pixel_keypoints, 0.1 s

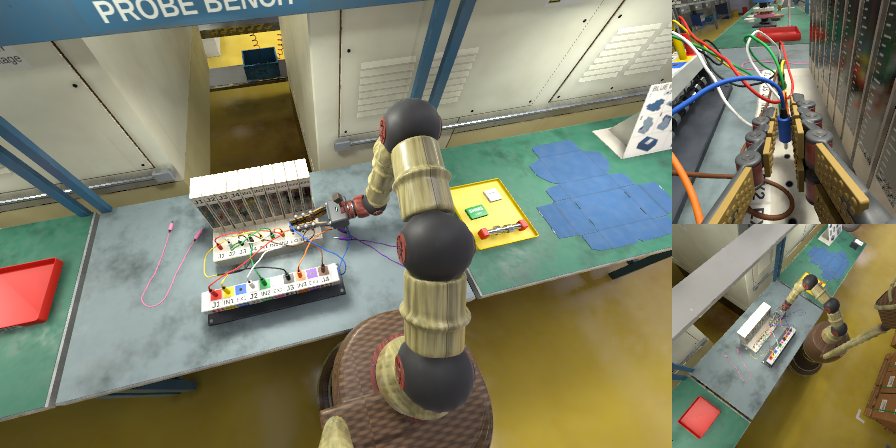R -138 3 938, -96 27 7, -20 -84 51, 12. Base. Camera 923, 0 -52 -86

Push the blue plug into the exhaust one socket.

R492486502459504505458496499 B500500500
